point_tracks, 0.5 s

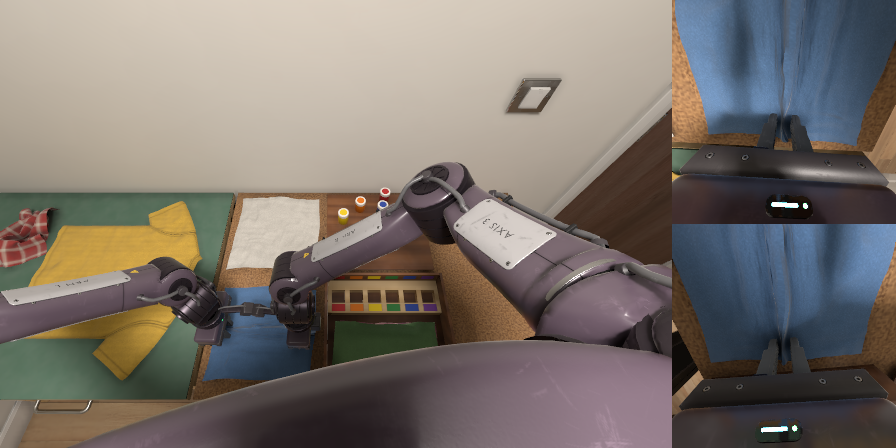R -79 269 763, 0 54 84, 2 -84 54, 17. L -274 263 766, 0 54 84, -2 84 -54, 19. Base. Camera 800, 0 -54 -84
0: (298.4, 317.0, 0.662)
1: (302.6, 338.6, 0.753)
2: (303.7, 323.3, 0.773)
10: (209.2, 313.9, 0.666)
11: (224.0, 336.0, 0.756)
12: (227.5, 319.9, 0.777)
base: (0.000, 0.000, 0.000)

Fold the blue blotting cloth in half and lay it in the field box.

0: (299.0, 317.5, 0.665)
1: (303.2, 337.9, 0.757)
2: (304.2, 324.6, 0.775)
10: (209.7, 314.6, 0.669)
11: (224.7, 335.4, 0.760)
12: (227.6, 321.6, 0.778)
